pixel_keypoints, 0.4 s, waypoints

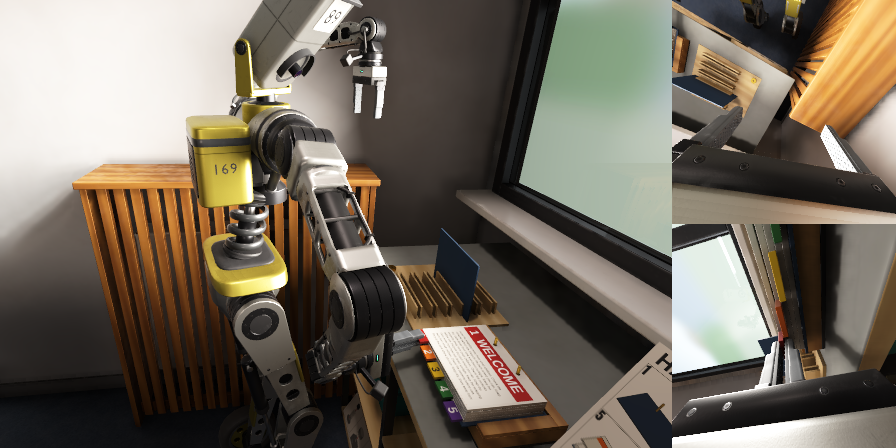R 169 239 795, 92 -12 37, -3 92 39, 5. L 89 -325 1090, -3 92 39, -42 -37 83, 110. Base. Camera 590, 4 -92 -39

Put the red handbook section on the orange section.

R528689500579656496577679504 L532264500 B500500500
